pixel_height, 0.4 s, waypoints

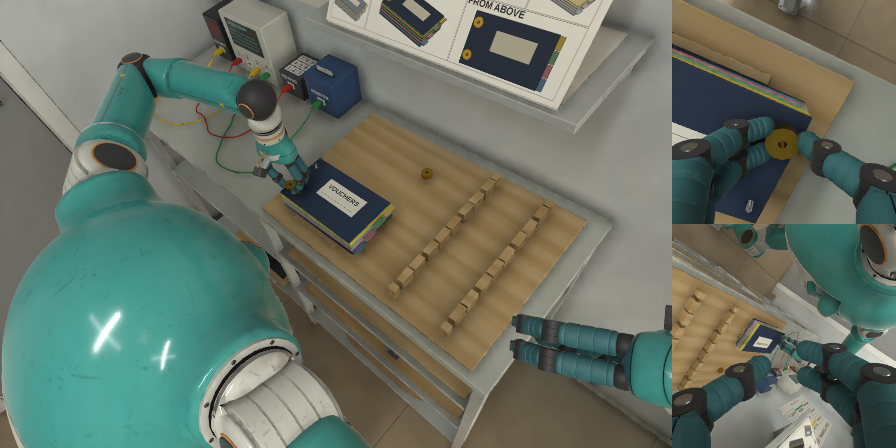R 127 422 148, -64 60 48, -74 -66 -16, 19, tips 0 -19 145, 12 18 146, -12 18 147. L -221 713 631, 0 100 -1, -92 1 40, 17, tips 0 18 145, 12 -15 146, -12 -17 146. Base. Camera 786, -13 81 58, 99 16 0

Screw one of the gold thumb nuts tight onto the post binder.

R539336364500500500501t500499500i500500500m500500500 L290182074501467500502t500502500i500498500m500498500 B500500500
